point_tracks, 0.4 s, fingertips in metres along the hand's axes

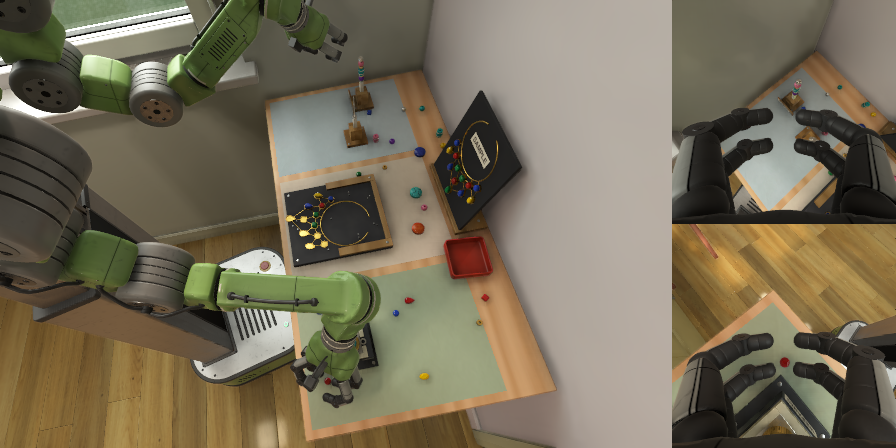R -27 320 703, -20 81 55, -87 -40 28, 19, tips 18 -18 131, 18 18 130, -18 17 131, -18 -17 130. L -22 -408 828, 37 -8 93, 85 44 -30, 22, tips 18 19 130, 18 -19 131, -18 -19 131, -18 19 131. Base. Camera 804, -8 -45 -89
0: (333.2, 348.8, 0.637)
1: (330.1, 392.1, 0.697)
2: (312.8, 381.4, 0.709)
3 thumb: (0.018, -0.018, 0.131)
4 index: (0.018, 0.018, 0.130)
5 middle: (-0.018, 0.017, 0.131)
6 ring: (-0.018, -0.017, 0.130)
10: (301.8, 23.4, 0.717)
11: (333.2, 48.6, 0.822)
12: (318.0, 43.4, 0.835)
13 thumb: (0.018, 0.019, 0.130)
14 index: (0.018, -0.019, 0.131)
15 middle: (-0.018, -0.019, 0.131)
16 ring: (-0.018, 0.019, 0.131)
base: (0.000, 0.000, 0.000)

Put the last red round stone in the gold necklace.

0: (333.2, 349.0, 0.643)
1: (330.1, 391.7, 0.704)
2: (313.0, 381.1, 0.715)
6 ring: (-0.018, -0.018, 0.131)
10: (301.5, 23.3, 0.717)
11: (333.0, 48.6, 0.822)
12: (317.7, 43.3, 0.835)
15 middle: (-0.018, -0.020, 0.131)
